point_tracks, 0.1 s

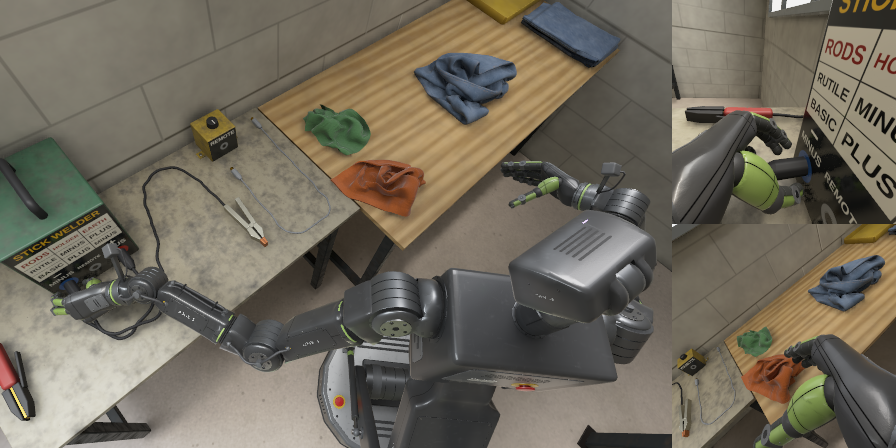R 405 -92 895, -91 16 39, 12 -79 60, 96, tips 15 -12 123, 21 106 124, 4 106 125, -13 107 122, -28 104 102. L -620 157 911, -71 -9 69, 63 -52 58, 44, tips 15 -17 124, 23 -76 125, 6 -77 125, -10 -41 66, -22 -39 60. Base. Camera 1022, 13 -46 -88
0: (568.3, 172.7, 0.848)
1: (513.3, 202.4, 0.860)
2: (505.6, 166.0, 0.930)
3: (0.015, -0.012, 0.123)
4: (0.021, 0.106, 0.124)
5: (0.004, 0.106, 0.125)
6: (-0.013, 0.107, 0.122)
7: (-0.028, 0.104, 0.102)
10: (86.5, 301.2, 0.827)
11: (86.7, 281.2, 0.929)
12: (58.9, 297.9, 0.892)
13: (0.015, -0.017, 0.124)
14: (0.023, -0.076, 0.125)
15: (0.006, -0.077, 0.125)
16: (-0.010, -0.041, 0.066)
17: (-0.022, -0.039, 0.060)
base: (0.000, 0.000, 0.000)

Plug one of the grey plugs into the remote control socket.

0: (568.2, 172.7, 0.848)
1: (513.3, 202.4, 0.860)
2: (505.5, 166.1, 0.930)
10: (86.4, 302.1, 0.822)
11: (86.6, 281.9, 0.924)
12: (58.7, 298.8, 0.887)
14: (0.024, -0.077, 0.125)
16: (-0.010, -0.041, 0.065)
17: (-0.021, -0.039, 0.060)
